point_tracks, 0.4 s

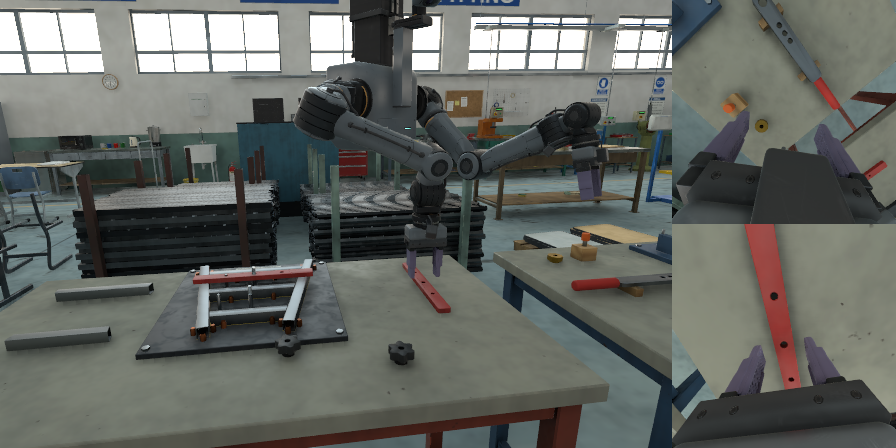R 227 123 1010, 2 97 25, -99 5 -10, 56. L 681 -81 1045, 15 99 4, -68 13 -72, 94. Base. Camera 409, -2 -97 -25
0: (424.7, 225.6, 0.980)
1: (437.1, 269.6, 1.014)
2: (408.6, 271.3, 1.007)
10: (584.8, 147.9, 1.040)
11: (585.5, 194.4, 1.004)
12: (594.6, 191.2, 1.086)
base: (0.000, 0.000, 0.000)

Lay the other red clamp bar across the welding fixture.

0: (424.3, 235.9, 0.987)
1: (429.2, 279.7, 1.020)
2: (415.8, 280.6, 1.016)
10: (584.7, 147.9, 1.040)
11: (585.5, 194.3, 1.004)
12: (594.6, 191.1, 1.086)
